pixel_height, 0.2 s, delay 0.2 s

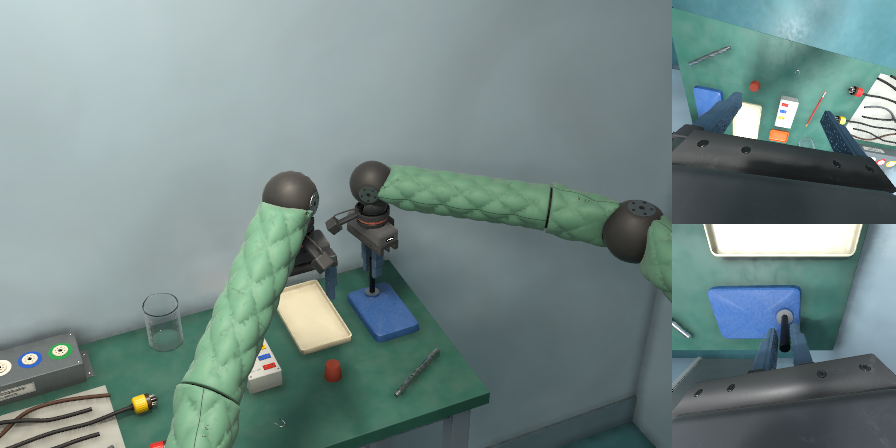R 44 1277 1632, 0 100 0, -58 0 81, 19. L -92 1089 1305, 0 100 0, -92 0 -38, 110. Camera 1364, -1 58 81, 100 2 0

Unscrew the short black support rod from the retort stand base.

R371267086501560500500 L296300275500500500500
